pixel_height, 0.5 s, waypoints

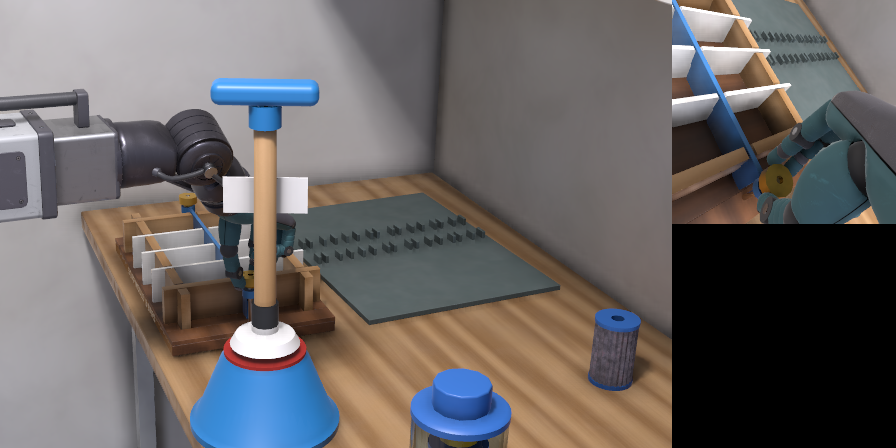R -95 590 1311, -1 100 1, 60 0 80, 23, tips 15 27 122, 24 65 123, 6 65 123, -9 31 79, -18 32 70. Base. Camera 683, 1 37 93, 100 -2 0

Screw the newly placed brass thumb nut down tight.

R249273091500537500482t501511497i499494499m500495498r500499496l502499496 B500500500
